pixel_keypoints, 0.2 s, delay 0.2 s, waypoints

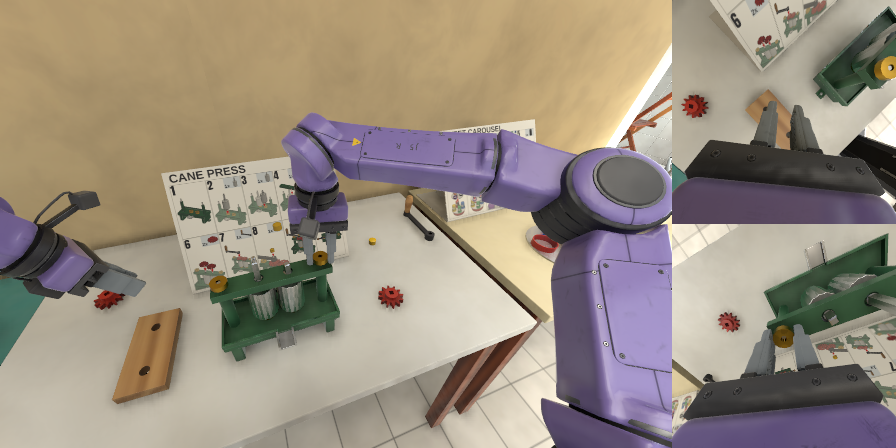R -30 59 498, 0 80 61, -99 7 -9, 29. L -360 103 456, 26 48 84, 83 33 -45, 22. Base. Camera 539, 0 -80 -60

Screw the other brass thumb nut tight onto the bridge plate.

R480465500487548485479542511 L213548500 B500500501
